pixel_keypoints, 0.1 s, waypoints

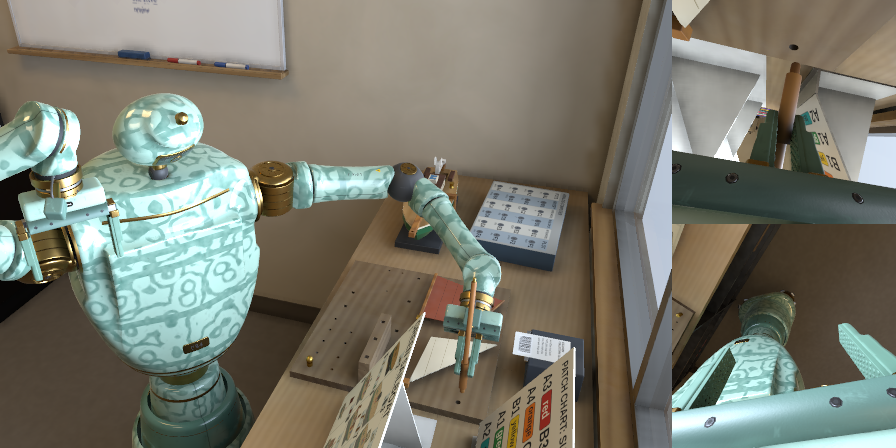R -399 55 954, 1 87 50, -85 27 -45, 110. L 252 286 1211, -26 89 -38, 94 15 -30, 14. Base. Camera 1800, -1 -87 -50

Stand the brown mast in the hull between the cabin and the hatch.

R226447501286532501199569501 L648597498643683500633680496 B500500500
